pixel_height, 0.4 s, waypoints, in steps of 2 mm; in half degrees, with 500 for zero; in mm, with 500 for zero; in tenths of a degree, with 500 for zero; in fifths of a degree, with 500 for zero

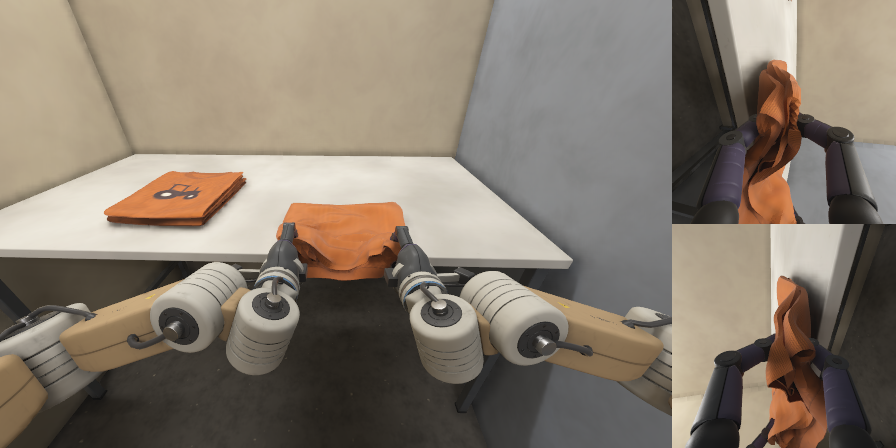R 114 293 398, -2 20 98, 0 98 -20, 2, tips 0 -9 144, 0 10 145. L -82 290 405, -1 20 98, 0 -98 20, 3, tips 0 10 144, 0 -10 145. Base. Head 0 31. Camera 1161, 0 53 85, 100 0 0

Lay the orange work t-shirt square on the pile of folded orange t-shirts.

R397159509450500499498t500529481i500458468 L289157509449500499497t500470481i500544466 B500500500 E500501
